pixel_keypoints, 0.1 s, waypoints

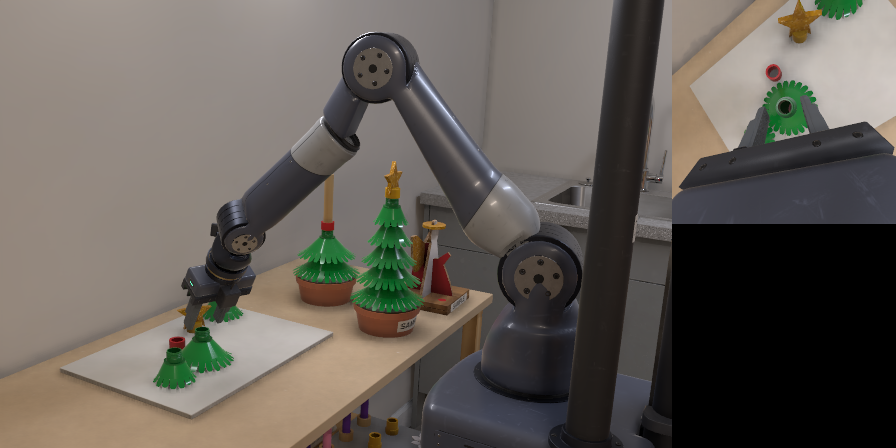R -231 165 1371, -36 72 60, 78 -12 61, 48. Base. Camera 588, 3 -97 -24

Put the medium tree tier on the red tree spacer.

R385585508350659507383647507 B500500500
